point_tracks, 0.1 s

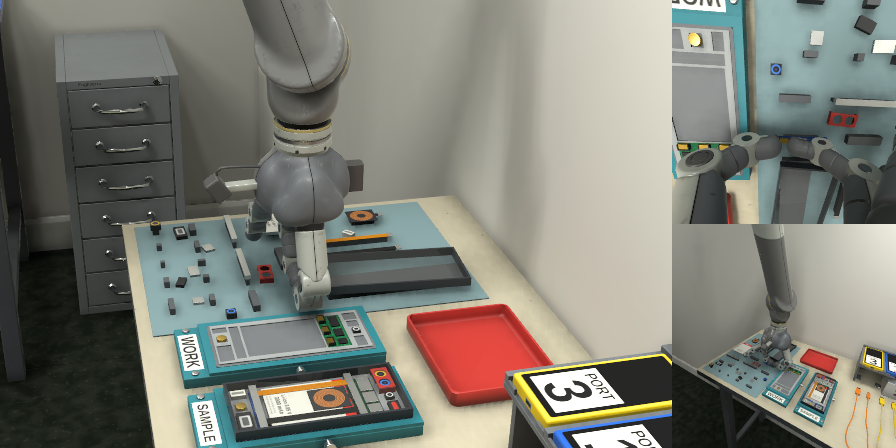R -39 74 1165, -3 88 47, -24 -46 86, 5, tips 0 -15 158, 30 125 156, 0 13 161, -30 125 157. Base. Camera 590, 1 -90 -44
0: (300.9, 192.6, 1.109)
1: (302.2, 296.2, 1.154)
2: (297.3, 284.6, 1.175)
3: (0.000, -0.015, 0.158)
4: (0.030, 0.125, 0.156)
5: (0.000, 0.013, 0.161)
6: (-0.030, 0.125, 0.157)
base: (0.000, 0.000, 0.000)

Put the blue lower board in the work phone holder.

0: (300.7, 193.0, 1.109)
1: (301.5, 295.4, 1.156)
2: (297.7, 286.1, 1.173)
3: (0.000, -0.014, 0.157)
4: (0.030, 0.122, 0.159)
5: (0.000, 0.011, 0.159)
6: (-0.030, 0.123, 0.158)
